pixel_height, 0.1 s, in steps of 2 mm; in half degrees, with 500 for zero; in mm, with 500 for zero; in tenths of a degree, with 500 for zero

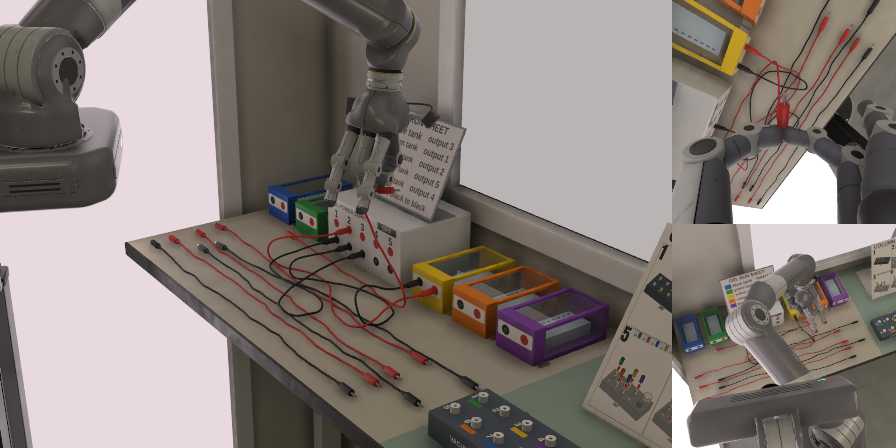R 57 576 1630, -10 99 -11, -50 -14 -86, 0, tips 0 -13 158, 30 95 176, 0 8 160, -30 95 176. Base. Camera 1590, -1 36 93, 100 1 0

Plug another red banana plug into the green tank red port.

R350174512497484503500t500505497i500500500m500491495r500500500 B500500500
